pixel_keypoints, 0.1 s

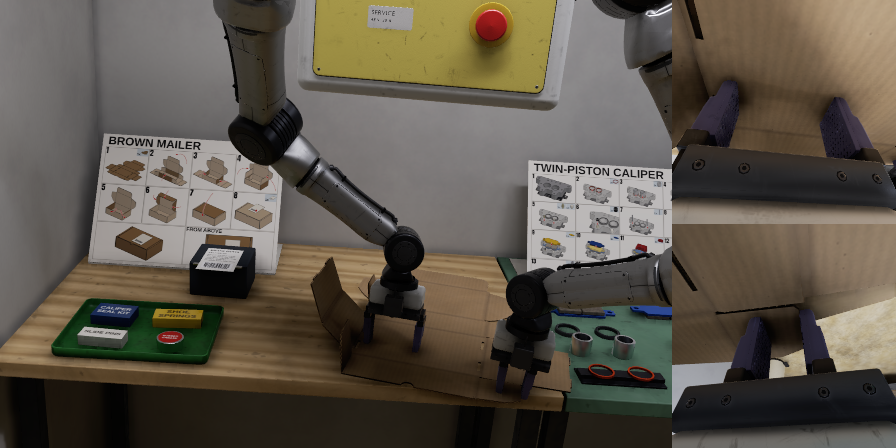R 299 272 1244, -13 93 34, 96 21 -20, 31. L 105 213 1369, -9 97 20, 96 14 -22, 80. Base. Camera 664, 6 -94 -33

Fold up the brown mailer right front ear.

R688628496658717496685728497 L561583503583682502527668503 B500500500
